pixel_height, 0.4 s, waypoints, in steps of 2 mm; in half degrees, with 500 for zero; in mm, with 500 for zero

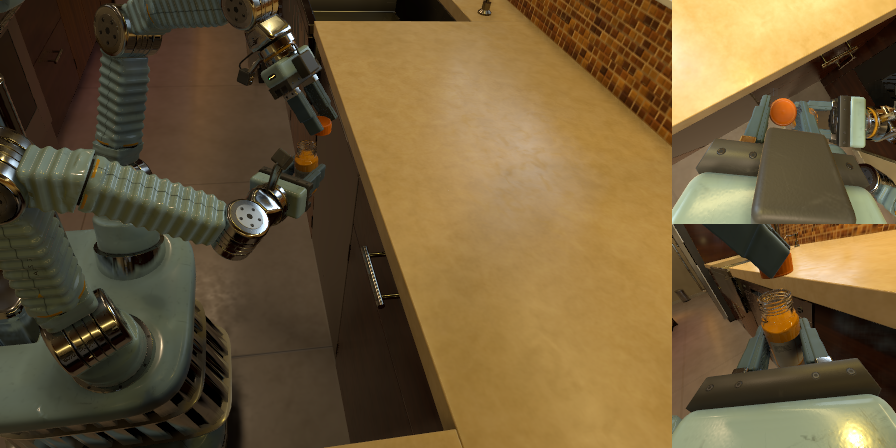R -14 559 746, 42 13 90, 91 0 -42, 42. L 7 477 781, 57 76 -32, -49 0 -87, 38. Camera 1441, 5 68 73, 100 -7 0

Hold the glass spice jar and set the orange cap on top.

R295170425500488500490 L297132469500508501462
